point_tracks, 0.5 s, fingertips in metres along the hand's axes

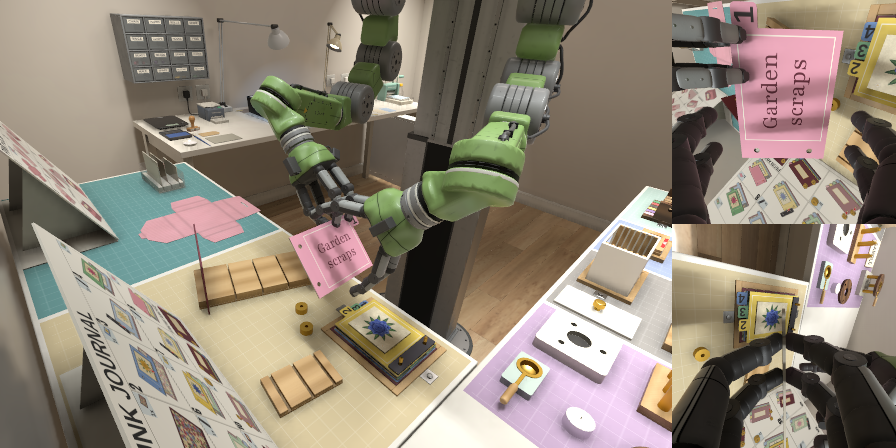R 4 -10 680, 47 88 -8, 63 -39 -67, 0, tips 18 -6 147, 18 7 146, -18 6 147, -18 -7 146. L 12 38 598, -63 38 68, 46 88 -7, 120, tips 18 68 146, 18 -68 147, -18 -68 147, -18 69 146. Base. Camera 518, 5 -87 -49
0: (307.3, 161.3, 0.689)
1: (334.0, 219.9, 0.687)
2: (340.8, 215.6, 0.674)
3 thumb: (0.018, -0.006, 0.147)
4 index: (0.018, 0.007, 0.146)
5 middle: (-0.018, 0.006, 0.147)
6 ring: (-0.018, -0.007, 0.146)
10: (397.4, 217.7, 0.517)
11: (362.8, 285.4, 0.593)
12: (322.6, 208.5, 0.603)
13 thumb: (0.018, 0.068, 0.146)
14 index: (0.018, -0.068, 0.147)
15 middle: (-0.018, -0.068, 0.147)
16 ring: (-0.018, 0.069, 0.146)
base: (0.000, 0.000, 0.000)

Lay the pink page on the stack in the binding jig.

0: (307.1, 161.3, 0.689)
1: (333.7, 220.0, 0.687)
2: (340.6, 215.7, 0.674)
3 thumb: (0.018, 0.008, 0.139)
4 index: (0.018, -0.012, 0.136)
5 middle: (-0.018, -0.014, 0.136)
6 ring: (-0.018, 0.011, 0.137)
10: (379.7, 228.4, 0.541)
11: (348.0, 291.2, 0.619)
12: (310.3, 216.9, 0.627)
13 thumb: (0.019, 0.068, 0.146)
16 ring: (-0.018, 0.068, 0.147)
